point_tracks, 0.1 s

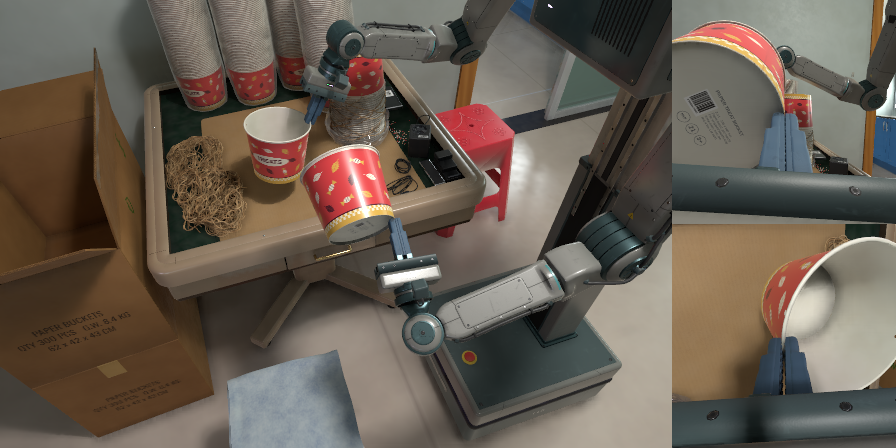R -64 -267 1144, -41 73 55, -86 -12 -49, 2. L 113 3 866, -19 -92 34, 98 -16 11, 0. Camera 888, -6 -67 -74
0: (328.6, 74.3, 1.079)
1: (313.5, 118.5, 1.150)
2: (305.6, 116.4, 1.139)
10: (409.4, 285.2, 0.825)
11: (399.2, 223.7, 0.867)
12: (389.1, 225.4, 0.864)

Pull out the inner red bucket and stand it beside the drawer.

0: (330.2, 90.5, 1.109)
1: (314.1, 131.7, 1.181)
2: (307.2, 129.9, 1.171)
10: (409.4, 285.1, 0.825)
11: (399.2, 223.6, 0.867)
12: (389.1, 225.3, 0.864)
